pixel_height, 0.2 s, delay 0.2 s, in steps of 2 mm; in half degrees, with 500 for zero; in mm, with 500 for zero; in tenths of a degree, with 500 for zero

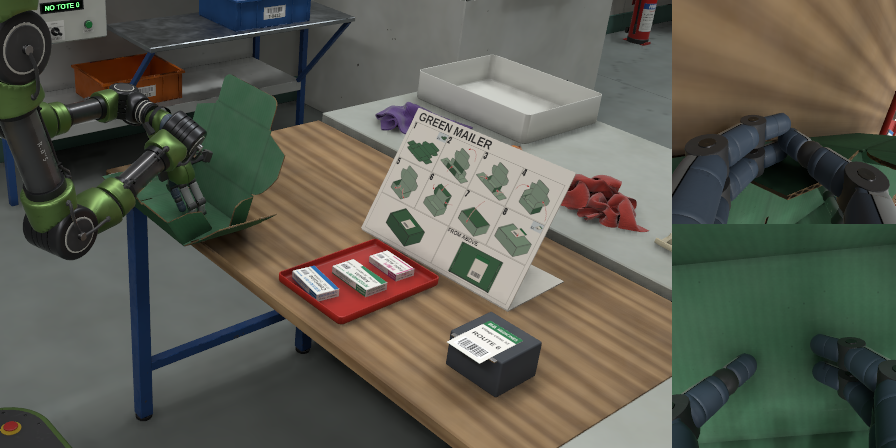R -268 946 1834, 19 97 13, 62 -2 -78, 41, tips 0 -29 145, 12 28 146, -12 29 147. L -307 930 2043, 57 71 -40, 57 -70 -42, 0, tips 0 4 144, 12 -4 146, -12 -4 146. Base. Camera 1748, 3 46 89, 100 -7 0

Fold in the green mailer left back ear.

R188215395502500501502t500500499i500500500m500505504 L187171416510501516500t500484490i500514492m500514492 B500500500
